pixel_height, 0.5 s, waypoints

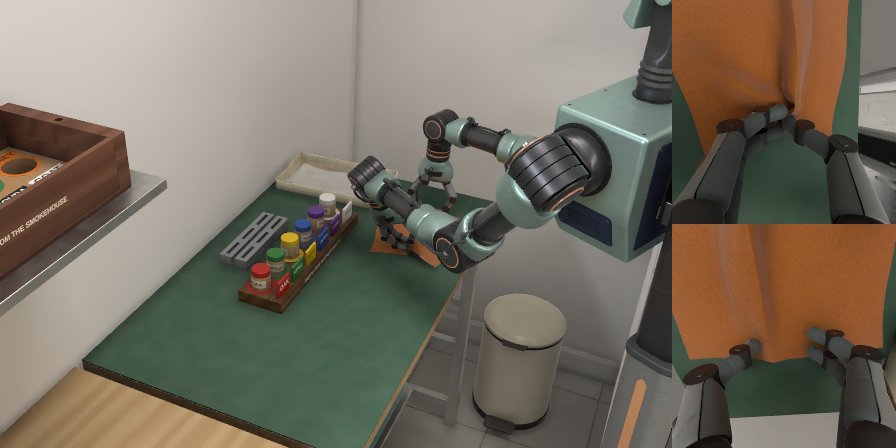R 267 1086 1782, -3 100 -3, -90 -2 43, 51, tips 0 -34 145, 12 33 147, -12 33 147. L 191 1078 1609, 44 88 18, 83 -32 -46, 0, tips 0 7 142, 12 -4 145, -12 -6 144. Base. Camera 1106, 1 54 84, 100 -2 0

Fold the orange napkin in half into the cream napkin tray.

R430211011500500500501t500499500i500500500m500500500 L406242028t500485492i500514493m500512494 B500500500
